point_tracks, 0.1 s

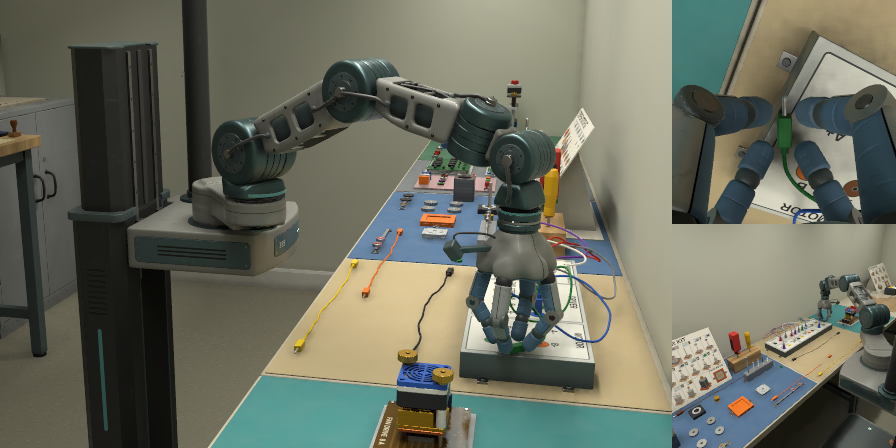R 254 161 1230, -1 97 24, 52 -21 83, 32, tips 0 -25 158, 25 0 157, 0 25 157, -25 0 157. Base. Camera 525, 1 -97 -24
0: (515.8, 254.8, 1.201)
1: (504.7, 340.5, 1.209)
2: (517.3, 329.3, 1.252)
3: (0.000, -0.025, 0.158)
4: (0.025, 0.000, 0.157)
5: (0.000, 0.025, 0.157)
6: (-0.025, 0.000, 0.157)
base: (0.000, 0.000, 0.000)

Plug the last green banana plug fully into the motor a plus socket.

0: (514.8, 262.7, 1.204)
1: (505.2, 347.3, 1.215)
2: (515.9, 337.9, 1.250)
3: (0.000, -0.020, 0.158)
4: (0.021, 0.000, 0.157)
5: (0.000, 0.020, 0.157)
6: (-0.020, 0.000, 0.157)
